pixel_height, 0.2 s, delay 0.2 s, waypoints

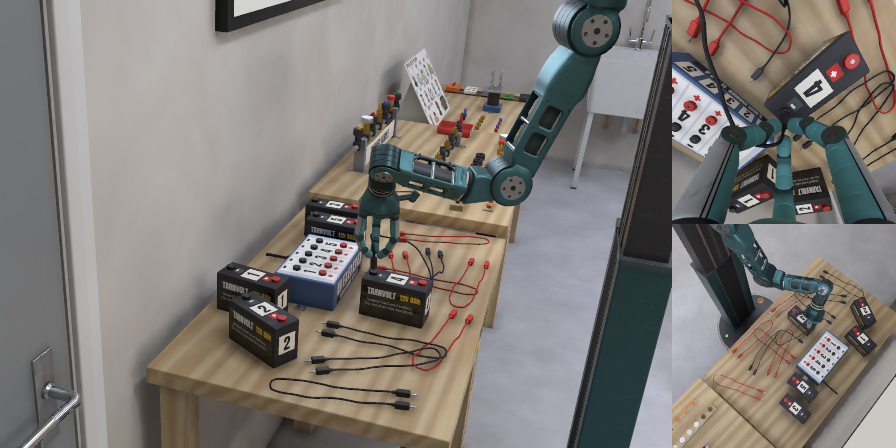R 136 735 1588, 0 100 0, -3 0 -100, 11, tips 0 -12 153, 12 7 153, -13 8 153. Base. Camera 888, 3 39 92, 100 -6 0

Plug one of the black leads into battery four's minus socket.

R374251150501500501490t500509499i492496499m508496499 B500500500
